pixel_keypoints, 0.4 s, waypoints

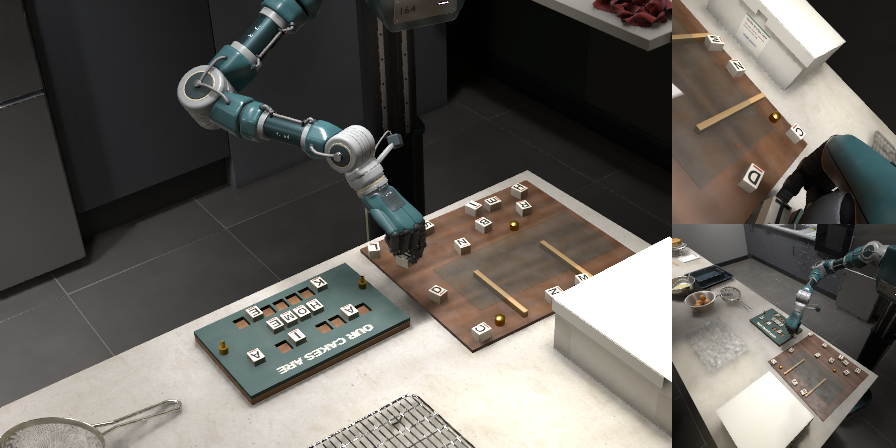R 128 55 1965, 8 82 56, 74 33 -59, 13, tips 15 26 124, 15 64 125, 7 45 63, -10 42 56, -22 41 51. Base. Camera 1268, -7 -82 -57

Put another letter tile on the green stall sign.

R478477499481555497487562500t501514497i502487496m500500500r500500500l501500501 B500500500
